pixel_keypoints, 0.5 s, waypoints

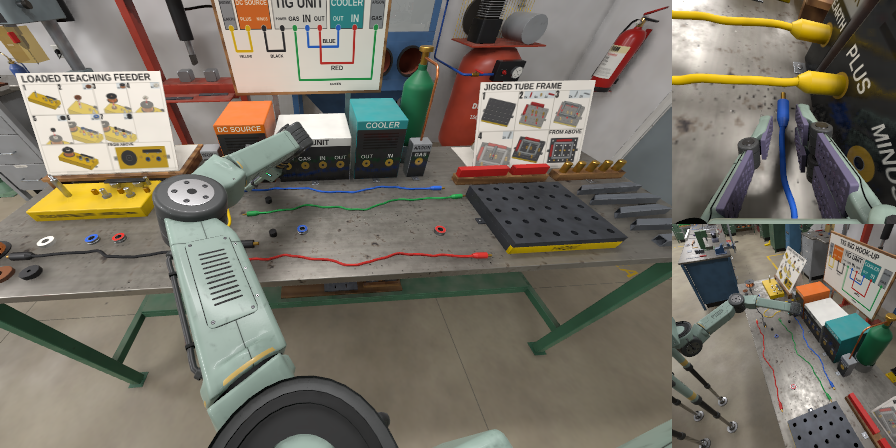R -279 -135 795, -71 37 60, -1 -86 51, 24. Base. Camera 501, 0 -72 -70

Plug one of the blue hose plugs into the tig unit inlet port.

R428416517408450517411435516 B500500500
